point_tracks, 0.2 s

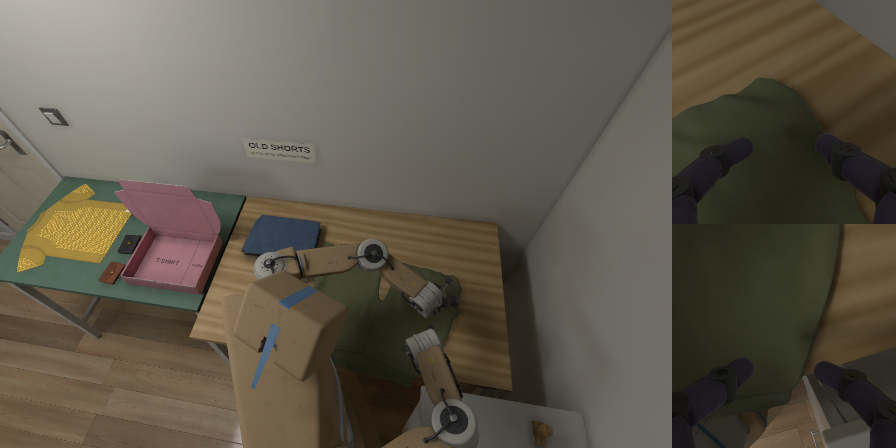R 273 433 1226, 17 40 90, 86 38 -33, 44, tips 0 -31 146, 0 30 147. L 400 249 1361, 53 1 85, 71 55 -45, 45, tips 0 31 146, 0 -31 147. Base. Camera 2144, -5 -60 -80
0: (419.8, 352.5, 1.118)
1: (409.6, 350.8, 1.237)
2: (427.9, 360.5, 1.215)
3: (0.000, -0.031, 0.146)
4: (0.000, 0.030, 0.147)
10: (435.1, 296.9, 1.260)
11: (452.9, 297.3, 1.347)
12: (437.8, 286.0, 1.376)
13: (0.000, 0.031, 0.146)
14: (0.000, -0.031, 0.147)
base: (0.000, 0.000, 0.000)

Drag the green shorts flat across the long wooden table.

0: (418.9, 353.7, 1.134)
1: (408.9, 351.8, 1.253)
2: (427.1, 361.4, 1.232)
10: (438.0, 296.5, 1.279)
11: (455.4, 297.1, 1.365)
12: (440.5, 285.9, 1.395)
